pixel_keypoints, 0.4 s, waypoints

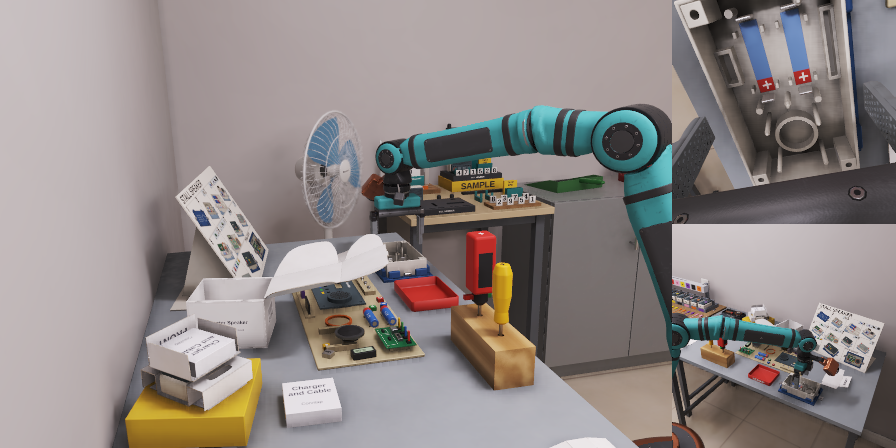R 161 45 1515, 4 97 26, -98 8 -17, 110. Camera 515, -4 -97 -26

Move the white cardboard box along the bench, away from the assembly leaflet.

R538417452562484462516493443
